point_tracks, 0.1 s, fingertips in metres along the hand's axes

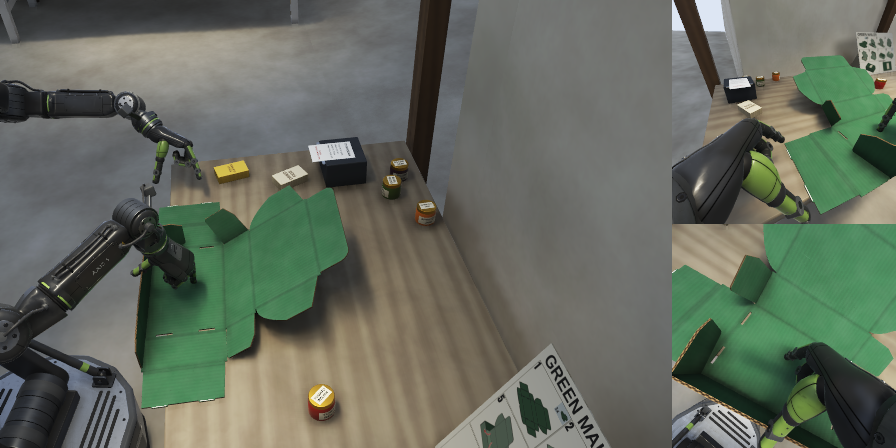R -368 116 1295, -44 60 67, 89 20 40, 78, tips 13 -20 119, 22 107 124, 5 40 64, -9 37 59, -21 38 54. L -395 -120 1511, 13 99 7, -99 13 1, 68, tips 15 16 122, 17 -94 127, 6 -40 64, -9 -38 58, -21 -37 55. Base. Camera 989, 1 -75 -67
0: (180.5, 245.1, 1.214)
1: (143.0, 272.7, 1.275)
2: (188.3, 280.3, 1.314)
3 thumb: (0.013, -0.020, 0.119)
4 index: (0.022, 0.107, 0.124)
5 middle: (0.005, 0.040, 0.064)
6 ring: (-0.009, 0.037, 0.059)
7 little: (-0.021, 0.038, 0.054)
10: (172.5, 128.4, 1.503)
11: (162.4, 177.9, 1.512)
12: (196.9, 173.3, 1.511)
13 thumb: (0.015, 0.016, 0.122)
14 index: (0.017, -0.094, 0.127)
15 middle: (0.006, -0.040, 0.064)
16 ring: (-0.009, -0.038, 0.058)
17 little: (-0.021, -0.037, 0.055)
base: (0.000, 0.000, 0.000)

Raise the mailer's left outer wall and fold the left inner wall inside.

0: (182.1, 249.6, 1.221)
1: (143.7, 276.3, 1.280)
2: (187.6, 284.9, 1.319)
3 thumb: (0.013, -0.015, 0.121)
4 index: (0.023, 0.112, 0.122)
6 ring: (-0.010, 0.037, 0.059)
7 little: (-0.020, 0.037, 0.055)
10: (168.8, 134.4, 1.514)
11: (164.4, 184.4, 1.516)
12: (198.4, 175.6, 1.522)
13 thumb: (0.015, 0.016, 0.121)
16 ring: (-0.009, -0.038, 0.059)
17 little: (-0.020, -0.037, 0.054)
